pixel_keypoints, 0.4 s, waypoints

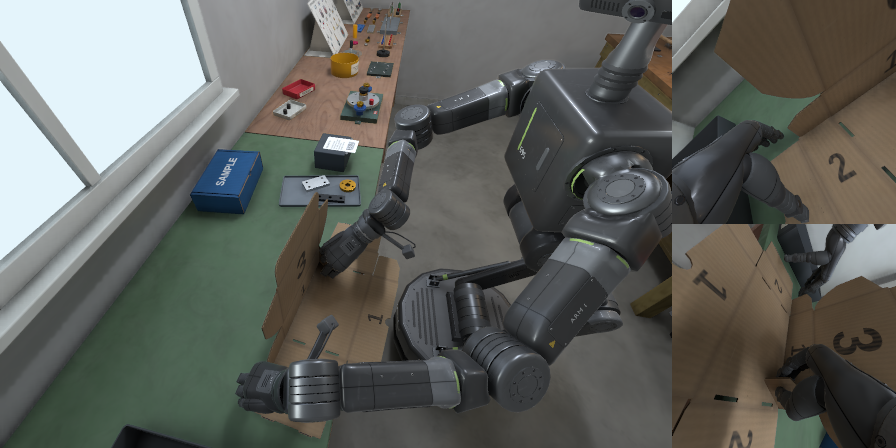R -14 110 784, -39 36 85, -63 57 -53, 0, tips 16 42 121, 24 55 124, 9 53 122, -10 43 56, -22 41 51. L -111 323 591, 7 67 74, 94 20 -26, 96, tips 15 12 123, 21 -104 125, 4 -106 125, -13 -107 122, -27 -101 104. Base. Camera 1489, 0 -67 -74

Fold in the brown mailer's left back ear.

R512542505495557505490565505t504531483i496483491m496486493r500500500l500500500 L439721530478765525426735524t500500500i500498500m500500500l499497498 B500500500
